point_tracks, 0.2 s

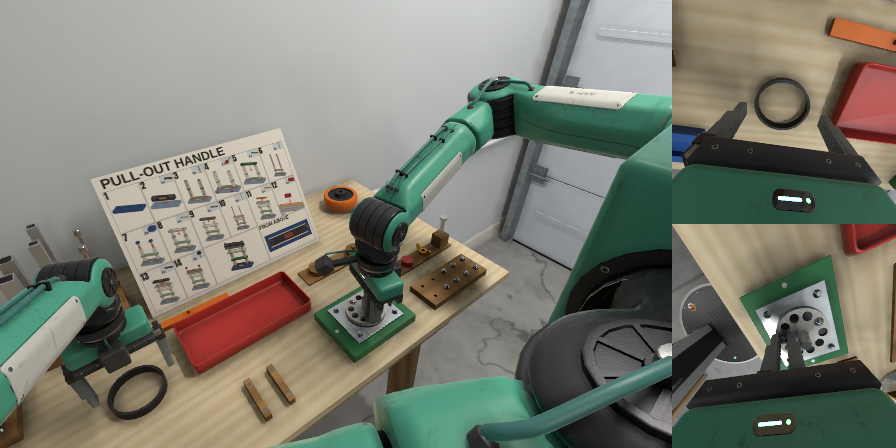R 69 169 706, 1 81 58, -42 -53 74, 11. L -335 252 610, 3 81 58, 80 -37 48, 106. Base. Camera 598, -2 -82 -58
0: (374.7, 265.0, 0.635)
1: (375.5, 317.8, 0.694)
2: (367.6, 306.4, 0.717)
10: (102.6, 329.0, 0.540)
11: (169.8, 355.4, 0.640)
12: (88.5, 398.9, 0.580)
base: (0.000, 0.000, 0.000)

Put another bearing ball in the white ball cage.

0: (374.5, 265.1, 0.635)
1: (376.7, 319.8, 0.690)
2: (366.1, 304.7, 0.720)
10: (102.4, 329.2, 0.540)
11: (169.7, 355.5, 0.640)
12: (88.4, 399.0, 0.580)
